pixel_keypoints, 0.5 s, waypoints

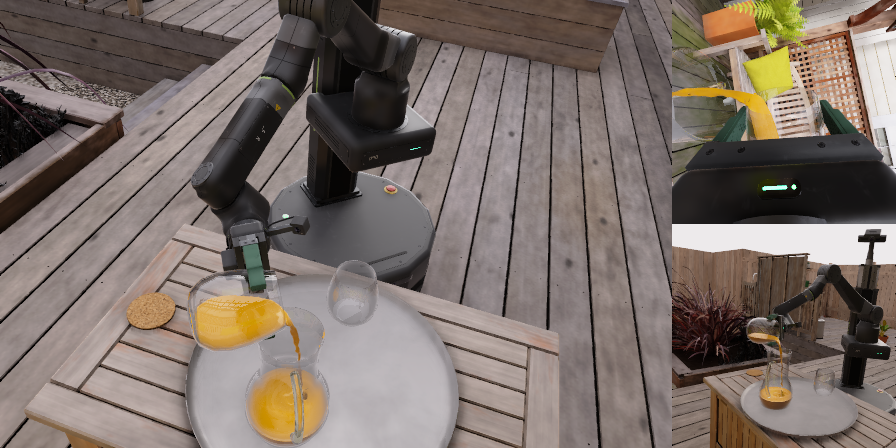R -103 117 744, 25 65 -71, -2 -73 -68, 100. Camera 1362, 8 -75 -65

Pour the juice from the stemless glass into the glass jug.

R418535500429658494432582508
